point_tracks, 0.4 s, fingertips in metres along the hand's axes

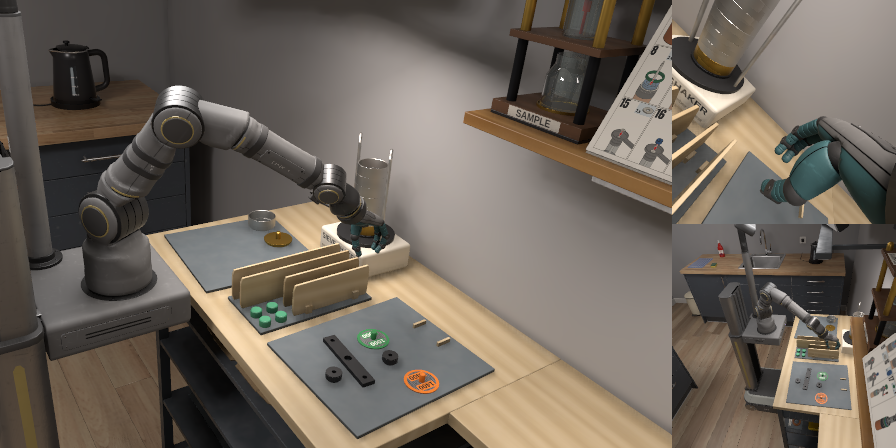R 69 56 1398, -1 88 48, 85 -24 46, 32, tips 12 17 104, 20 62 105, 5 62 105. Base. Camera 1663, 8 -89 -44
0: (368.5, 199.5, 1.340)
1: (356.6, 251.5, 1.386)
2: (376.1, 245.4, 1.410)
3 thumb: (0.012, 0.017, 0.104)
4 index: (0.020, 0.062, 0.105)
5 middle: (0.005, 0.062, 0.105)
base: (0.000, 0.000, 0.000)

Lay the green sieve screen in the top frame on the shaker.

0: (374.7, 248.4, 1.293)
1: (363.0, 300.5, 1.340)
2: (383.7, 293.4, 1.362)
5 middle: (0.005, 0.061, 0.105)
